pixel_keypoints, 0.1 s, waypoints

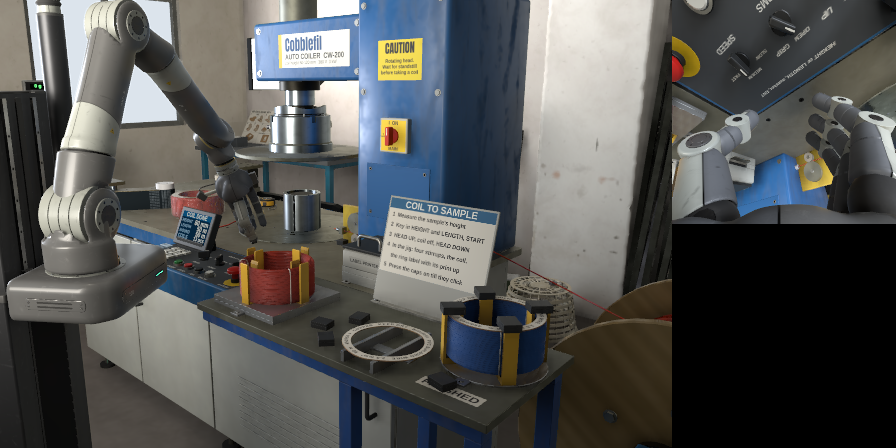R -233 13 1667, 30 87 39, -14 -37 92, 68, tips 0 -47 176, 30 45 178, 0 45 178, -30 45 178. Base. Camera 496, -1 -97 -23

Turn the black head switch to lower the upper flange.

R393445506406512509405496504t500500500i500500500m500500500r500500500 B500500500
